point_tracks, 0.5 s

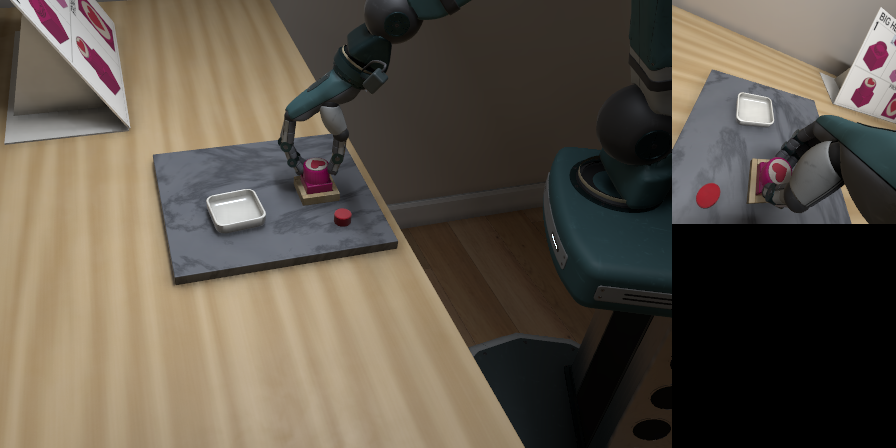R -27 -84 987, 7 88 47, -96 -7 26, 31, tips 16 25 124, 21 71 125, 4 71 125. Camera 628, 5 -77 -64
0: (309.1, 81.4, 0.931)
1: (333.4, 164.6, 0.981)
2: (299.1, 163.1, 0.994)
3: (0.016, 0.025, 0.124)
4: (0.021, 0.071, 0.125)
5: (0.004, 0.071, 0.125)

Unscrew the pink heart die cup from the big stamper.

0: (326.0, 113.3, 0.884)
1: (328.1, 161.1, 0.994)
2: (307.4, 171.8, 0.981)
3: (0.016, 0.042, 0.119)
4: (0.021, 0.060, 0.122)
5: (0.005, 0.065, 0.123)
